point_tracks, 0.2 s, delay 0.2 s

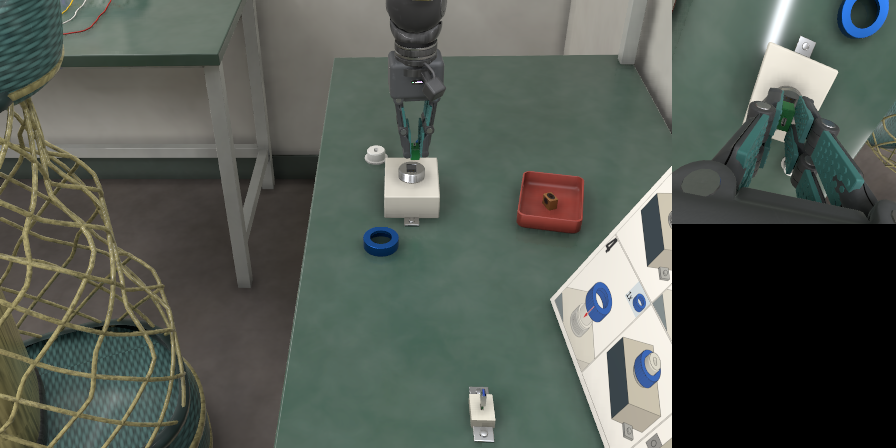R 127 -134 1249, 5 80 59, -100 5 2, 14. Base. Camera 764, -4 -80 -60
0: (414.6, 71.4, 1.178)
1: (424.3, 139.3, 1.249)
2: (403.1, 140.4, 1.249)
base: (0.000, 0.000, 0.000)

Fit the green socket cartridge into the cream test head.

0: (413.4, 81.8, 1.190)
1: (418.7, 148.9, 1.261)
2: (406.4, 149.0, 1.262)
